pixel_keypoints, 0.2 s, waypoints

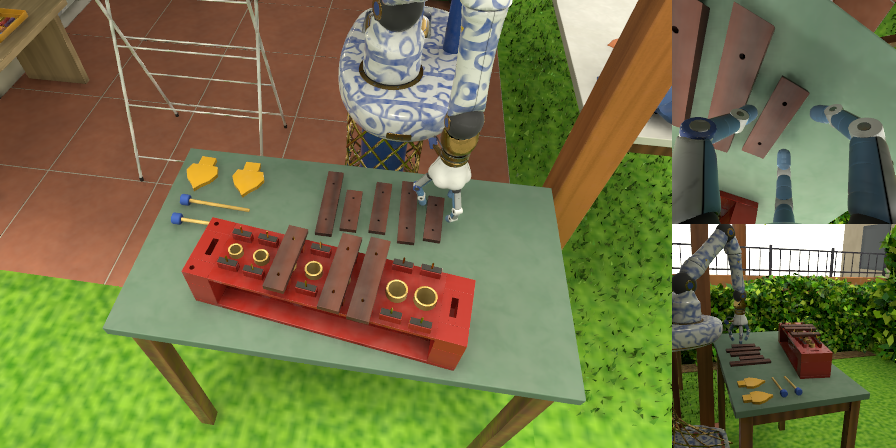R 249 -49 1119, 0 61 79, 98 16 -13, 68, tips 0 -42 147, 36 21 146, -36 21 147. Base. Camera 901, 0 -61 -79

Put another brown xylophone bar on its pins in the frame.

R612419506587466505619474506t500505499i494496499m507496498
